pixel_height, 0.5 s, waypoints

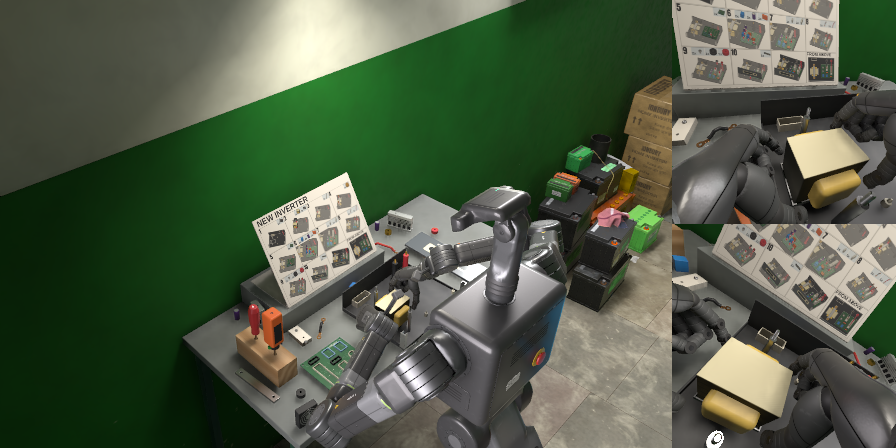R 201 1309 1456, -9 99 -10, -72 0 69, 49, tips 15 3 124, 15 90 125, 6 44 75, -10 40 66, -22 39 59. L 131 1317 1371, 45 75 48, 74 -1 -68, 49, tips 15 -3 124, 15 -91 125, 6 -43 74, -10 -40 66, -21 -39 60. Base. Camera 1375, 0 57 82, 100 1 0

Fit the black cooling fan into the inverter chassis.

R408280133501495499499t500500500i500500500m500500500r500500500l500500500 L379307122500507504501t500500500i500500500m500500500r500500500l500500500 B500500500
